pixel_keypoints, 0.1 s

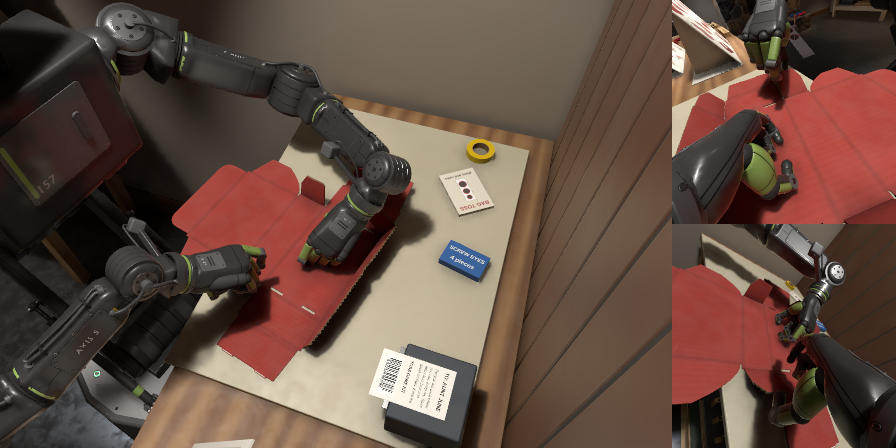R -165 102 970, 21 49 85, 85 -51 9, 29, tips 16 17 107, 16 77 107, 6 44 74, -10 40 66, -21 39 59. L -44 44 1056, -32 34 89, 55 -70 46, 14, tips 17 -26 107, 17 -67 108, 6 -43 75, -10 -40 66, -22 -39 60. Base. Camera 895, -3 -58 -81

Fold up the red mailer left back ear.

R385523501401579501423561500t503504498i500499500m500500500r500500500l500500500 L495507510481526510470548508t493499501i498495503m500500500r500500500l500499500 B500500500
